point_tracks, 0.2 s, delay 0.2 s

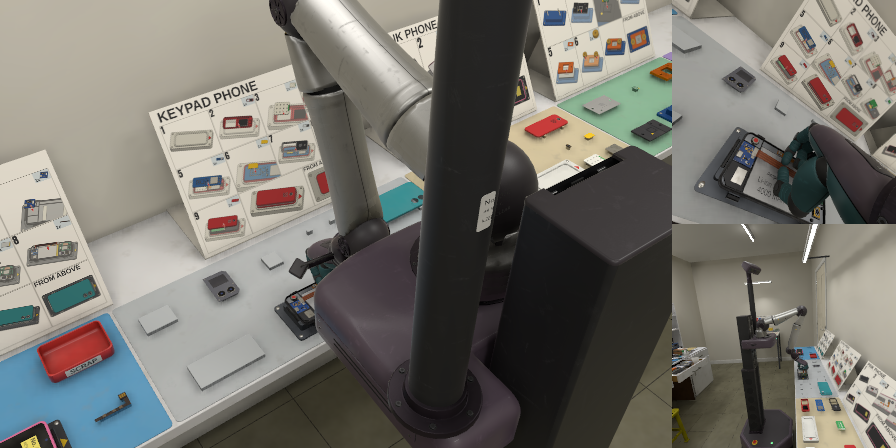R -20 120 1203, 3 76 65, -50 -55 67, 0, tips 18 36 106, 19 54 108, 6 43 72, -10 41 64, -21 39 58. Base. Camera 904, -2 -75 -66
0: (321.0, 239.9, 1.125)
1: (326.7, 292.2, 1.196)
2: (321.4, 285.5, 1.210)
3: (0.018, 0.036, 0.106)
4: (0.019, 0.054, 0.108)
5: (0.006, 0.043, 0.072)
6: (-0.010, 0.041, 0.064)
7: (-0.021, 0.039, 0.058)
base: (0.000, 0.000, 0.000)

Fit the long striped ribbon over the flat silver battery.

0: (321.0, 240.5, 1.127)
1: (327.5, 293.8, 1.196)
2: (320.7, 285.0, 1.213)
3: (0.018, 0.031, 0.107)
4: (0.018, 0.063, 0.107)
5: (0.006, 0.043, 0.075)
6: (-0.010, 0.041, 0.065)
